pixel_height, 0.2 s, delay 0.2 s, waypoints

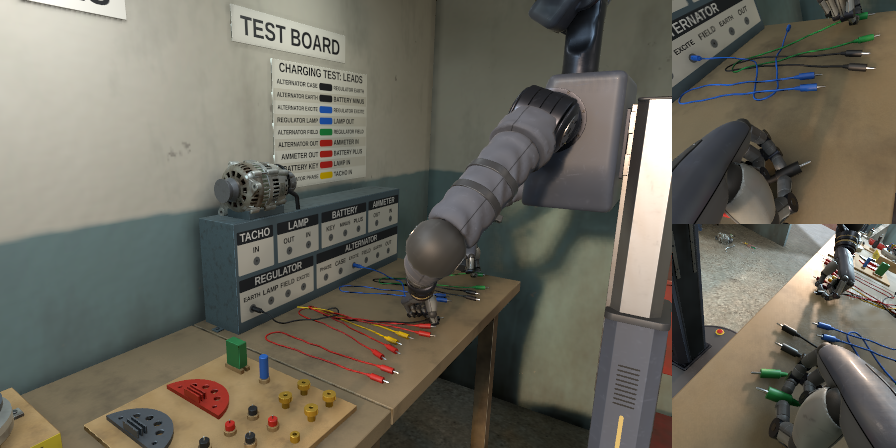R 455 472 1363, 23 96 -15, -54 0 -84, 1, tips 18 35 106, 19 57 107, 7 45 63, -10 42 56, -22 41 51. L 251 501 1080, 32 94 6, 20 0 -98, 0, tips 18 -37 105, 19 -57 107, 7 -44 64, -9 -41 57, -21 -41 52. Base. Camera 496, 0 21 98, 100 0 0

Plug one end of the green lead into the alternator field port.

R475276025500498500499t501511494i502489494m500500500r500500500l501500500 L431313023500500500501t501490494i502512493m500498497r499497498l500498497
